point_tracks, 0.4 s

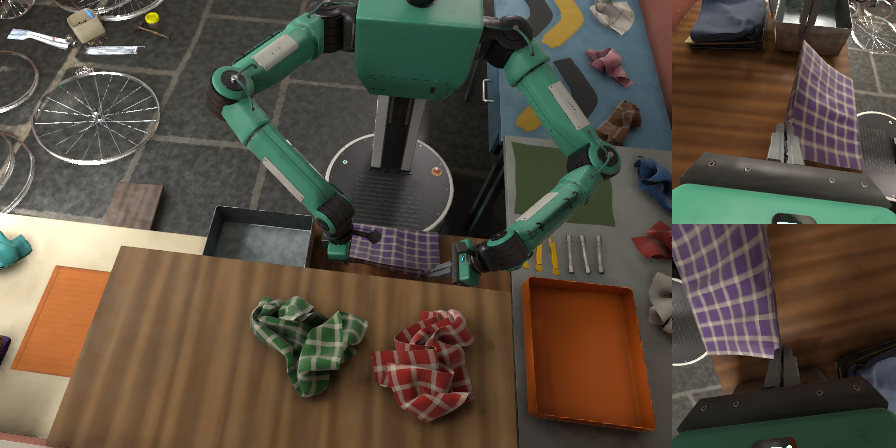R 25 95 1235, 13 57 81, -15 82 -55, 2. L 251 129 1205, -67 33 66, 13 -82 55, 2. Base. Camera 1277, -1 -47 -88
0: (338.7, 233.7, 1.137)
1: (344.9, 255.3, 1.241)
2: (343.8, 262.5, 1.228)
10: (472.9, 260.2, 1.126)
11: (432.5, 269.5, 1.211)
12: (432.3, 277.1, 1.199)
base: (0.000, 0.000, 0.000)

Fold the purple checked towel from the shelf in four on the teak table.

0: (337.3, 246.1, 1.130)
1: (343.2, 269.7, 1.229)
2: (342.1, 276.2, 1.217)
10: (472.2, 273.9, 1.117)
11: (431.4, 284.4, 1.200)
12: (431.4, 292.2, 1.186)
